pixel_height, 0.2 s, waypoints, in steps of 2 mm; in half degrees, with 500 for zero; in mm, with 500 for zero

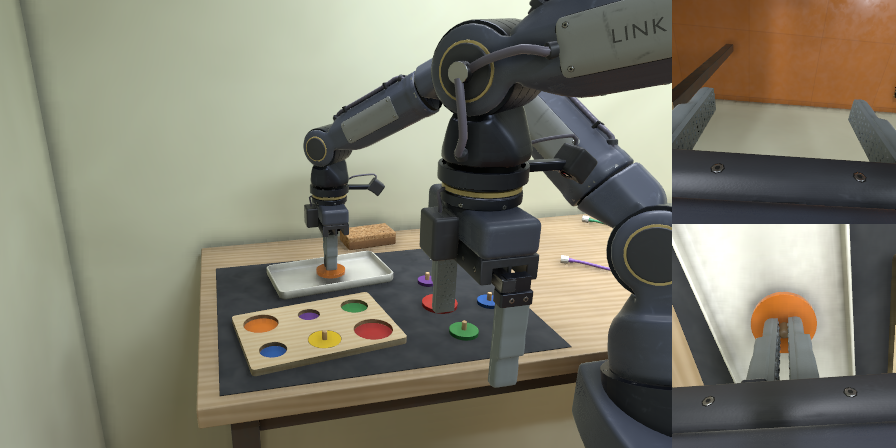R -16 436 970, 0 100 0, 21 0 -98, 7. L 114 261 430, 0 100 0, 21 0 -98, 110. Camera 1273, 0 35 94, 100 1 0

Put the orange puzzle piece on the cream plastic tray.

R330264415500500500493 L469330506500500500500
